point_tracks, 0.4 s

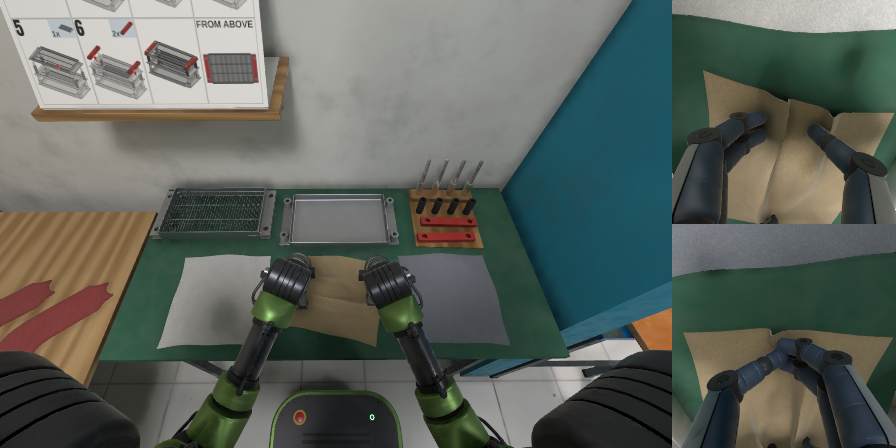R 99 189 790, 0 59 81, -2 81 -59, 0, tips 0 -5 141, 12 1 143, -12 -2 144. L -91 182 795, 0 58 81, 3 -81 58, 44, tips 0 35 146, 12 -27 147, -12 -26 146. Base. Head 0 55. Camera 1573, 0 -57 -82
0: (377.6, 274.2, 0.693)
1: (372.1, 290.8, 0.796)
2: (372.5, 298.0, 0.785)
3: (0.000, -0.005, 0.141)
4: (0.012, 0.001, 0.143)
5: (-0.012, -0.002, 0.144)
10: (296.1, 271.0, 0.698)
11: (302.0, 280.3, 0.814)
12: (299.7, 303.1, 0.776)
13: (0.000, 0.035, 0.146)
14: (0.012, -0.027, 0.147)
15: (-0.012, -0.026, 0.146)
base: (0.000, 0.000, 0.000)
head: (-0.001, 0.959)

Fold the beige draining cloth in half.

0: (377.6, 274.2, 0.693)
1: (372.2, 290.9, 0.796)
2: (372.5, 298.1, 0.785)
3: (0.000, 0.007, 0.135)
4: (0.012, -0.007, 0.139)
5: (-0.012, -0.014, 0.137)
10: (296.3, 271.8, 0.700)
11: (301.3, 289.3, 0.802)
12: (300.6, 296.4, 0.790)
13: (0.000, 0.007, 0.137)
14: (0.012, -0.004, 0.140)
15: (-0.012, -0.004, 0.140)
